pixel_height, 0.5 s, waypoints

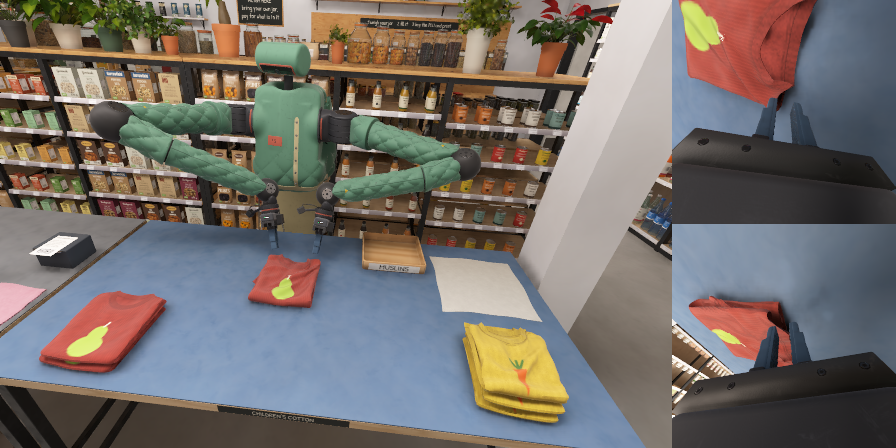R -196 656 988, 18 87 -46, 8 45 89, 17. L -42 655 968, -17 89 -42, 8 44 90, 20. Base. Camera 711, 2 49 87, 100 -5 0

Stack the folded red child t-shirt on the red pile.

R274234097521500497500 L315239098519500498500 B500500500
